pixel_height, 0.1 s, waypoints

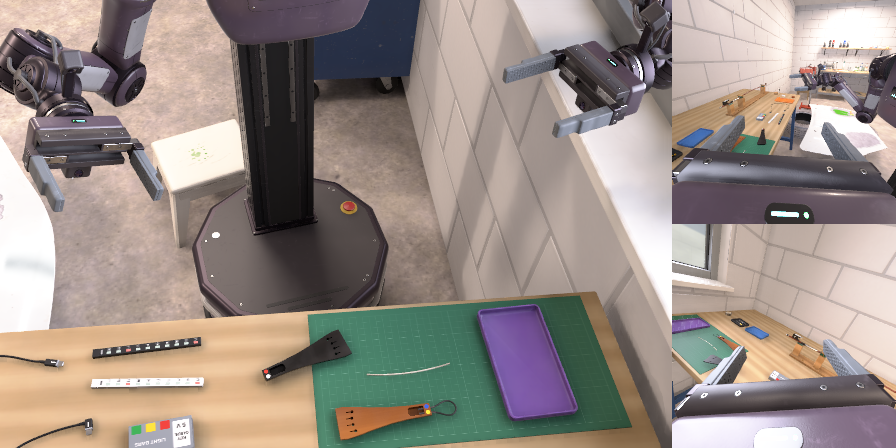R -255 581 521, 55 7 -83, -75 -41 -52, 110. L 274 539 660, -93 7 -36, -35 5 93, 110. Camera 836, 2 77 64, 100 -3 0

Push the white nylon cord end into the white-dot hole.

R107194253502500499460 L534101294500500500460
